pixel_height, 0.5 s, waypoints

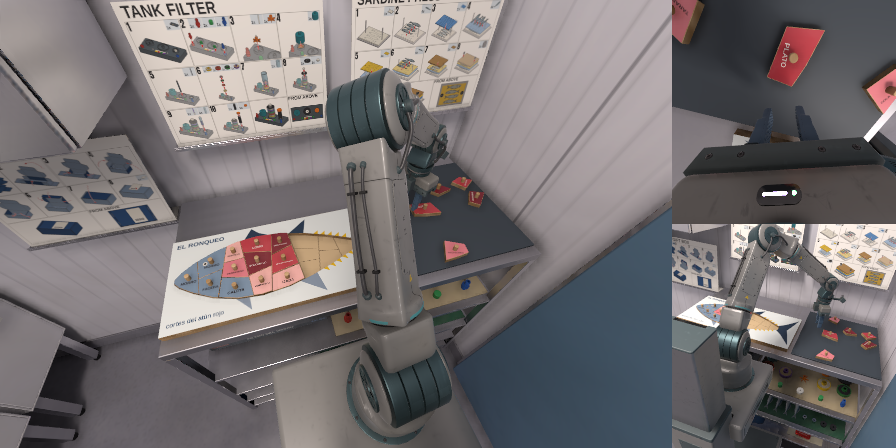R 226 565 585, 0 100 -1, 62 -1 -78, 33. Base. Head -17 49. Camera 641, 0 75 66, 100 0 0

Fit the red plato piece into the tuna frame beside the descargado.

R426197068501533500500 B500500500 E498499
